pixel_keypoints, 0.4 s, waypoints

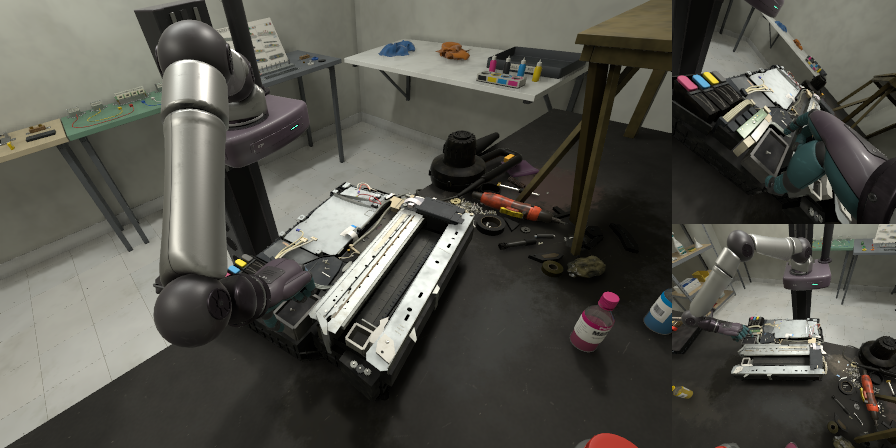R -77 135 582, 22 64 74, 38 -75 53, 50, tips 15 2 123, 15 90 126, 6 43 74, -10 40 67, -22 39 59. Base. Camera 583, -11 -77 -63

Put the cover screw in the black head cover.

R444553555460639527471607517t501519483i501487482m500500501r500500501l500500500 B500500500
